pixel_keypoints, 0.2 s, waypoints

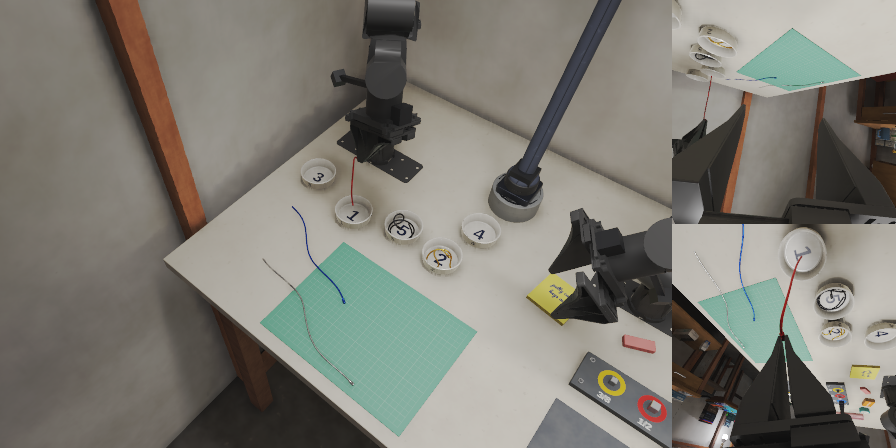R 45 -119 924, -2 86 52, 76 -33 57, 4. L 326 99 777, -76 28 59, -20 76 -61, 75. Camera 831, -1 -62 -78

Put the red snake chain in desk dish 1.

R526315515519415517527411513 L810572500
